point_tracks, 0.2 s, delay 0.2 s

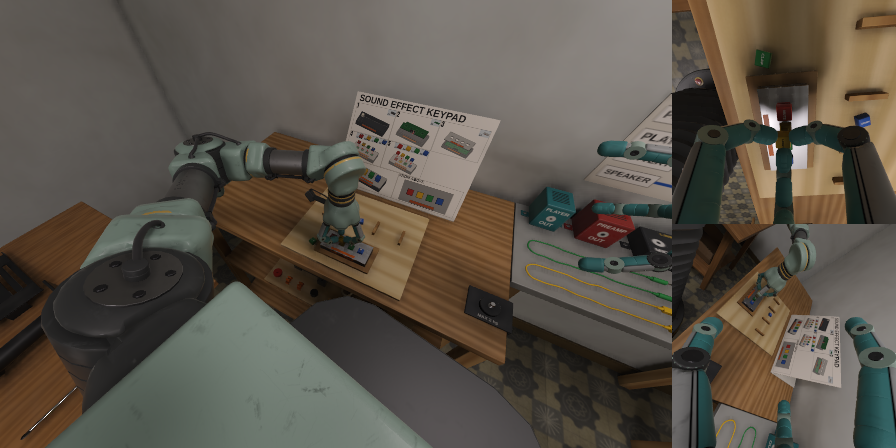R 359 -21 316, -66 -12 75, 42 -88 23, 142, tips 0 -82 147, 71 41 147, -71 41 147. L 14 39 639, 1 64 77, 4 -77 64, 15, tips 0 15 133, 15 -8 133, -13 -8 133. Base. Camera 570, 0 -65 -76
0: (790.3, 216.1, 0.227)
1: (592.5, 263.0, 0.298)
2: (612.0, 157.9, 0.335)
3: (0.000, -0.082, 0.147)
4: (0.071, 0.041, 0.147)
5: (-0.071, 0.041, 0.147)
10: (340.5, 206.6, 0.547)
11: (340.4, 232.3, 0.650)
12: (340.1, 242.9, 0.627)
13: (0.000, 0.015, 0.133)
14: (0.015, -0.008, 0.133)
15: (-0.013, -0.008, 0.133)
base: (0.000, 0.000, 0.000)

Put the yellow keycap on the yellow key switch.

10: (339.4, 206.2, 0.550)
11: (339.1, 234.1, 0.649)
12: (339.4, 240.1, 0.636)
13: (0.000, 0.011, 0.130)
14: (0.009, -0.004, 0.129)
15: (-0.008, -0.005, 0.129)
